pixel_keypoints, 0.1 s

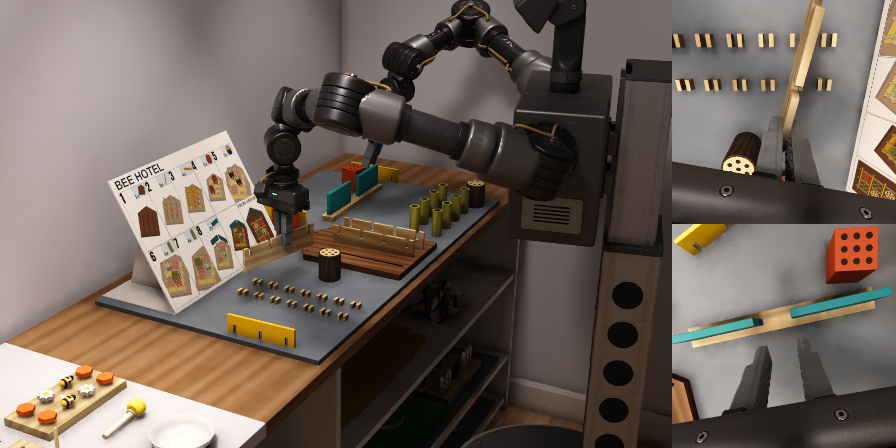R 87 -163 2599, -30 82 49, 47 -32 82, 26. L -111 31 2126, -1 93 36, -75 -24 62, 5. Base. Camera 1681, 0 -93 -36

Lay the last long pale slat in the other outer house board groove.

R547345500 L457436507456512506461516507 B500500500
